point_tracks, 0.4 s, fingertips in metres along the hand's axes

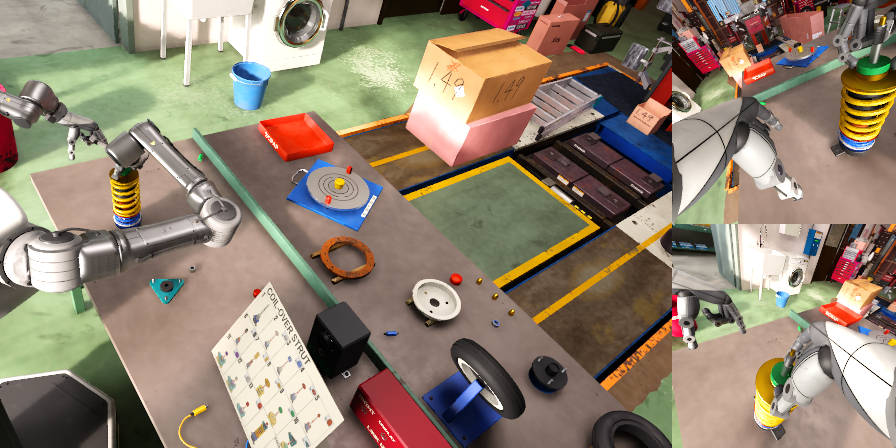R -656 -167 1612, -54 52 66, 32 -61 73, 24, tips 15 22 122, 17 76 124, 7 48 70, -11 46 62. L -803 -232 1706, -4 85 53, -77 31 -56, 65, tips 10 4 134, 16 -106 135, 7 -47 80, -11 -43 71. Base. Camera 2171, 21 -70 -68
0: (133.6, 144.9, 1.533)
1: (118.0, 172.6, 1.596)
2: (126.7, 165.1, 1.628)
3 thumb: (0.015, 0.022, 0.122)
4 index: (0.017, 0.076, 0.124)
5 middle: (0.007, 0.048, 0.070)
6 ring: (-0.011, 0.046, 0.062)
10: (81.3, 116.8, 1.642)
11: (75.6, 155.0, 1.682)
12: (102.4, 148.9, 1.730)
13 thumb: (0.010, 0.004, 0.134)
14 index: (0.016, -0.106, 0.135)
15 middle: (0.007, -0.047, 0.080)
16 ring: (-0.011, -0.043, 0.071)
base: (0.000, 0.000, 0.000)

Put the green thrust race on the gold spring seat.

0: (133.5, 144.5, 1.531)
1: (117.8, 172.4, 1.595)
2: (126.8, 164.6, 1.627)
3 thumb: (0.015, 0.021, 0.122)
4 index: (0.017, 0.077, 0.124)
6 ring: (-0.011, 0.046, 0.063)
10: (81.4, 116.8, 1.643)
11: (75.6, 155.0, 1.683)
12: (102.3, 148.9, 1.730)
13 thumb: (0.010, 0.005, 0.134)
14 index: (0.016, -0.107, 0.135)
16 ring: (-0.011, -0.044, 0.071)
